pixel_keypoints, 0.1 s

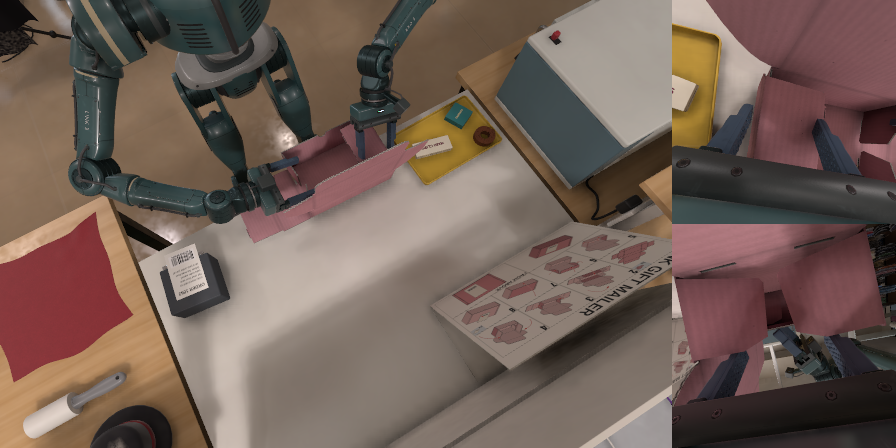R -82 -115 964, 87 -37 33, -46 -83 30, 87. L 99 -185 972, 8 78 62, -90 32 -28, 70. Base. Camera 1826, -4 -31 -95

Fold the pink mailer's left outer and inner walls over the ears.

R421455511473451515459414507 L538317500523394500555380500 B500500500
